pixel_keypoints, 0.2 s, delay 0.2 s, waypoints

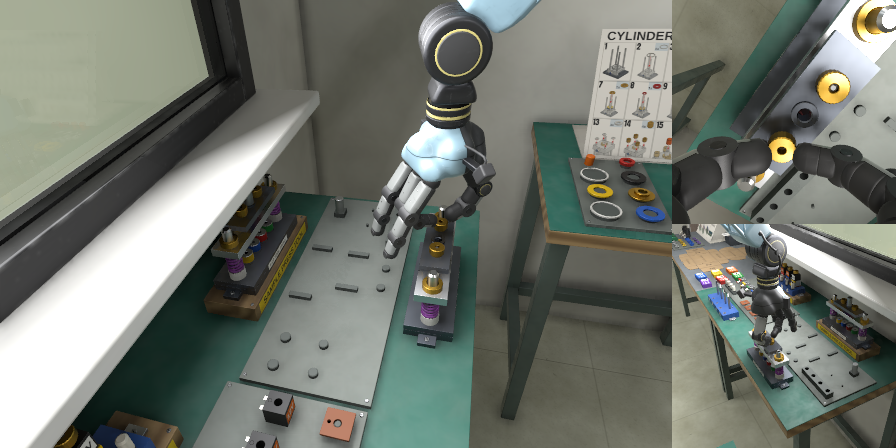R 168 -5 718, 8 79 61, -95 25 -20, 14, tips 0 -21 159, 30 99 175, 0 17 160, -30 96 176. Camera 561, -7 -80 -60

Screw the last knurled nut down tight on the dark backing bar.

R607397505608497492597493514t500509495i500500500m500486493r500500500
